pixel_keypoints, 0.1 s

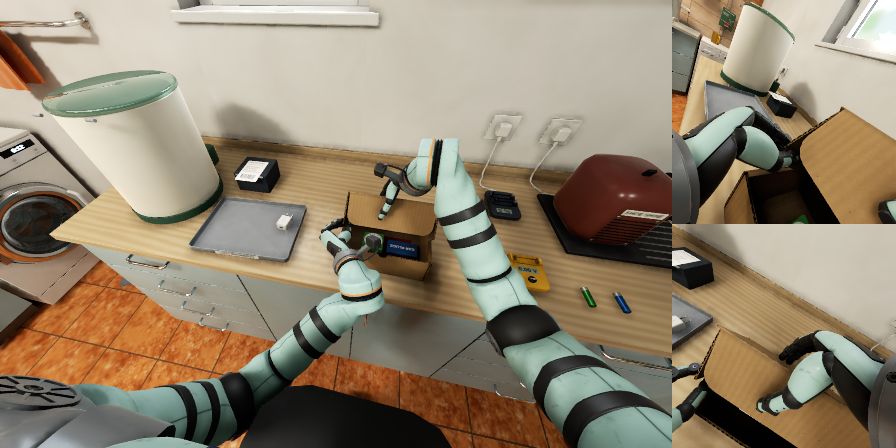R 111 -43 580, -35 68 64, 22 -61 76, 59, tips 12 1 104, 18 69 105, 4 74 106. L 17 -1 601, 34 -51 79, 94 25 -25, 2, tips 13 -29 105, 18 -43 106, 4 -44 105. Base. Head 13 43. Camera 569, -2 -68 -74

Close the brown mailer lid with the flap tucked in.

R572411504544486508546461499t500503500i500500500m500500500 L487542499512500498500496501t500504500i500496500m500495500
